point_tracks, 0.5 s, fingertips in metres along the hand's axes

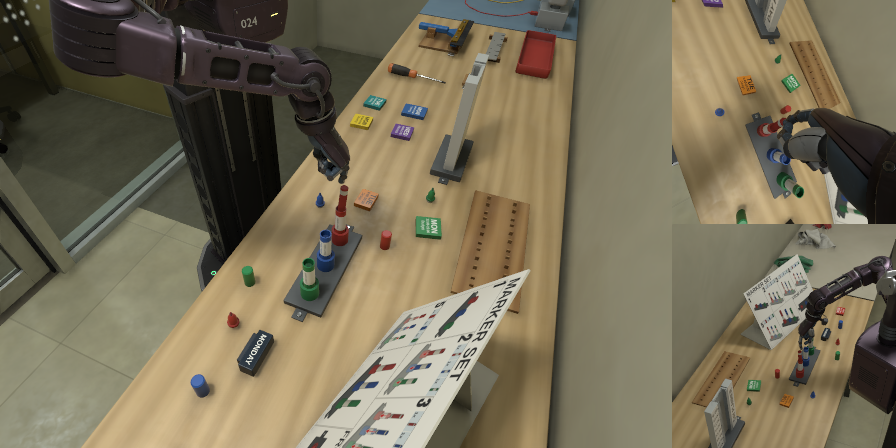R -36 -87 759, -44 65 63, 90 24 37, 0, tips 28 66 80, 24 93 102, 5 34 54, -8 31 50, -18 31 46. Base. Camera 695, 2 -69 -73
0: (345.0, 122.4, 0.684)
1: (310.1, 173.5, 0.756)
2: (320.2, 176.7, 0.763)
3 thumb: (0.028, 0.066, 0.080)
4 index: (0.024, 0.093, 0.102)
5 middle: (0.005, 0.034, 0.054)
6 ring: (-0.008, 0.031, 0.050)
7 little: (-0.018, 0.031, 0.046)
base: (0.000, 0.000, 0.000)

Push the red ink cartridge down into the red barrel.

0: (348.3, 133.6, 0.704)
1: (312.0, 181.7, 0.773)
2: (321.6, 185.0, 0.781)
5 middle: (0.004, 0.033, 0.055)
7 little: (-0.019, 0.031, 0.046)
